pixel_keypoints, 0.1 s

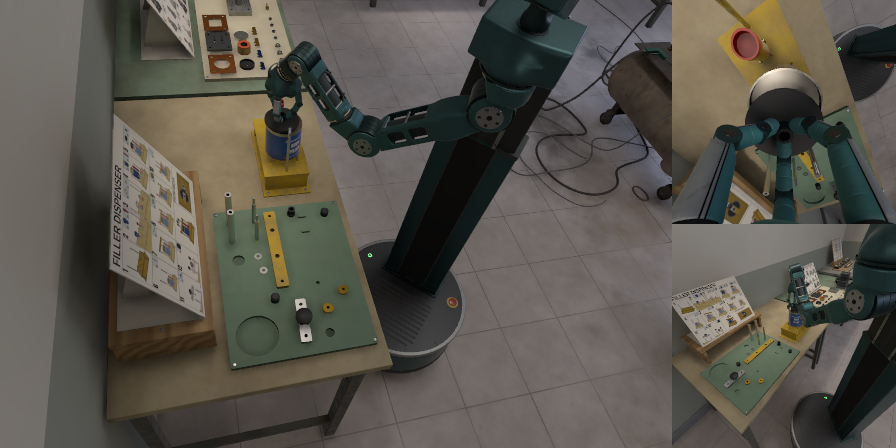R -156 -315 1429, -12 59 80, 68 64 -37, 14, tips 0 -15 152, 14 8 153, -13 8 152. Base. Camera 1974, 13 -59 -80

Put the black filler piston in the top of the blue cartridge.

R448284506445332504448338507t500512494i482490490m515492492
